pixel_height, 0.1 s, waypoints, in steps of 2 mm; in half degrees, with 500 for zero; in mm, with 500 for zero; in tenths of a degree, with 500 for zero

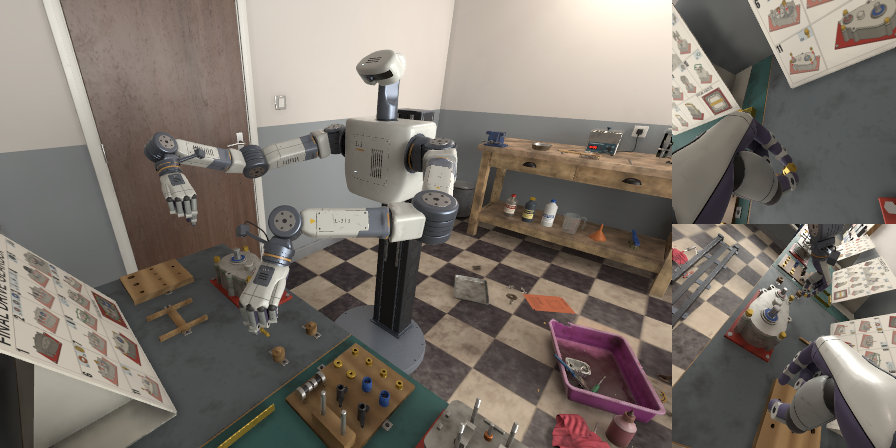R -425 377 857, 0 100 0, 66 0 -75, 10, tips 15 29 124, 15 65 125, 6 44 74, -10 41 66, -21 39 59. L -157 471 518, -1 100 0, 36 1 93, 2, tips 15 -33 124, 16 -57 126, 7 -44 68, -10 -40 60, -21 -40 55. Base. Camera 1379, 0 41 91, 100 -1 0

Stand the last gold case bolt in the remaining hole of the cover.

R190218501500499501499t500501500i501500500m500499499r500500500l501500499 L263296468516496541498t500492498i501508497m500500497r500499497l500499498 B500500500
